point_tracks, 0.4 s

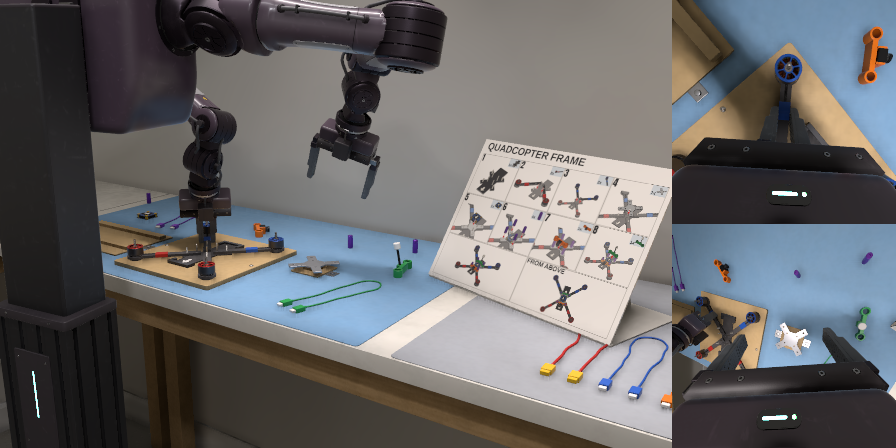R 5 -87 1495, -20 78 59, 92 36 -17, 110. L -294 28 1670, -7 79 61, 99 -4 16, 15. Base. Camera 494, -1 -96 -26
0: (349.8, 130.0, 1.425)
1: (308.5, 169.3, 1.507)
2: (366.8, 191.8, 1.484)
10: (203.9, 192.7, 1.596)
11: (213.9, 235.1, 1.673)
12: (198.3, 235.8, 1.667)
base: (0.000, 0.000, 0.000)

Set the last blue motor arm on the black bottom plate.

0: (320.7, 148.5, 1.427)
1: (292.0, 193.3, 1.516)
2: (347.4, 210.4, 1.465)
10: (203.7, 193.2, 1.597)
11: (210.6, 235.7, 1.672)
12: (201.6, 236.2, 1.669)
